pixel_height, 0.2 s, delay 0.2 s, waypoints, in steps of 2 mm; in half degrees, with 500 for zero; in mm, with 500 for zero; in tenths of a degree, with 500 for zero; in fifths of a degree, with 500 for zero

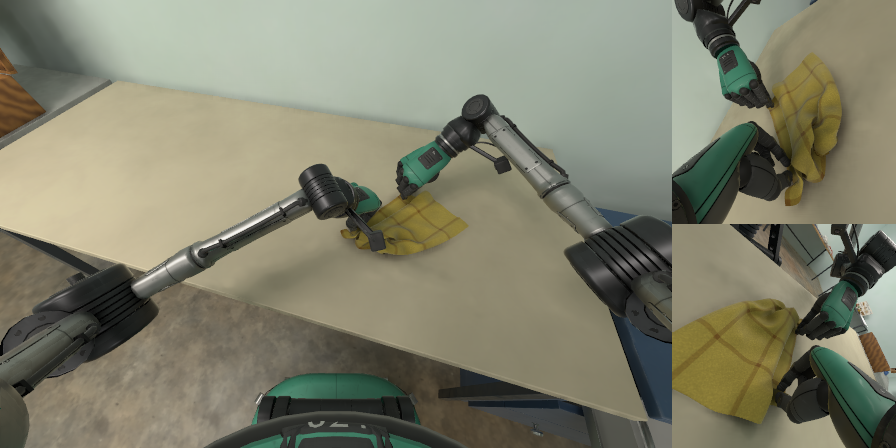R 177 459 422, -13 97 20, -83 0 -56, 0, tips 13 40 123, 17 53 123, 7 45 62, -10 43 56, -22 42 51. L 50 460 327, -9 99 10, -74 0 -67, 0, tips 11 -37 123, 16 -56 124, 6 -45 72, -10 -40 64, -21 -39 57. Base. Head 0 45. Camera 1254, 0 81 58, 100 0 0

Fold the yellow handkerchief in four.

R406194397499501500500t504520491i504483492m500499501r500500500l501499501 L355222402500499500519t504516501i499484502m500500500r499499501l500500502 B500500500
